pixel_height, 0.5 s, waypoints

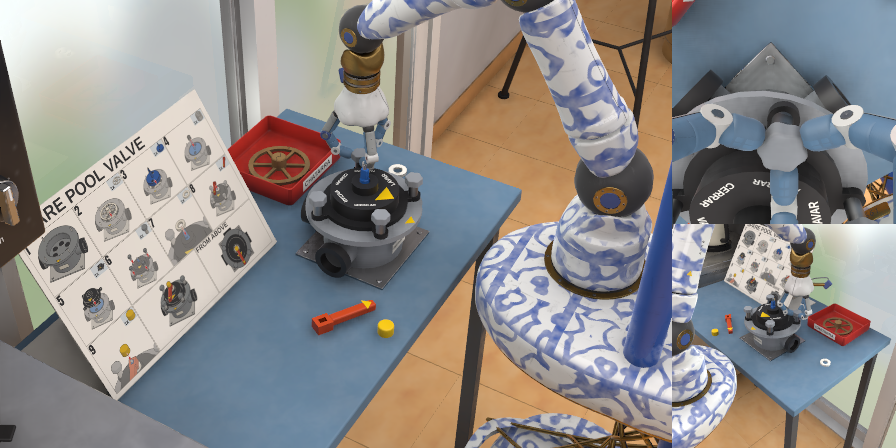R 41 1073 1446, 0 100 0, 97 0 -23, 24, tips 0 -21 132, 17 9 132, -17 10 133. Base. Camera 1195, 0 64 76, 100 0 0

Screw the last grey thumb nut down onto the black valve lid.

R359158122500423500508t500496500i504502499m496501500 B500500500
